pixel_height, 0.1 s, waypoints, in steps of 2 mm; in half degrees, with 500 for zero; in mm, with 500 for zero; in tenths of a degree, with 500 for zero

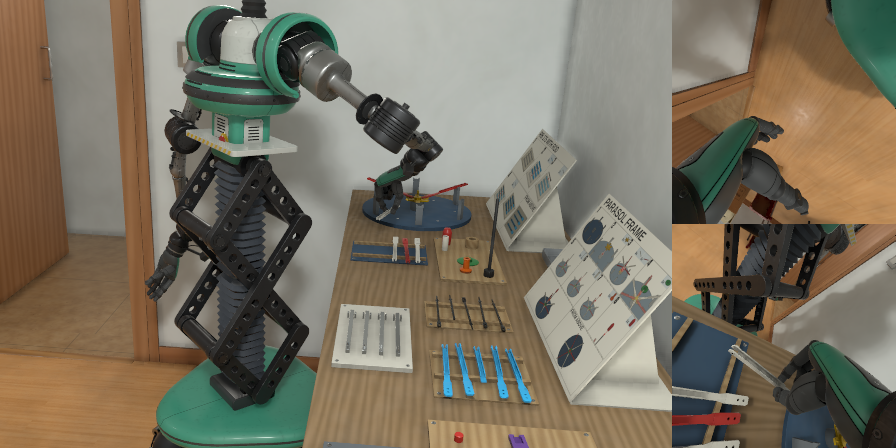R 168 576 1789, 8 98 16, -91 1 42, 0, tips 15 35 124, 16 55 125, 7 44 68, -10 40 60, -21 40 54. L -556 938 1981, -60 51 -62, 1 -76 -65, 96, tips 15 12 123, 21 -106 124, 4 -106 125, -13 -107 122, -28 -104 102. Base. Camera 1426, 1 33 94, 100 -4 0

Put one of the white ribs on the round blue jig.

R389198427495540503501t501508498i501492497m500500497r500501498l500501498 L151289244t500500500 B500500500
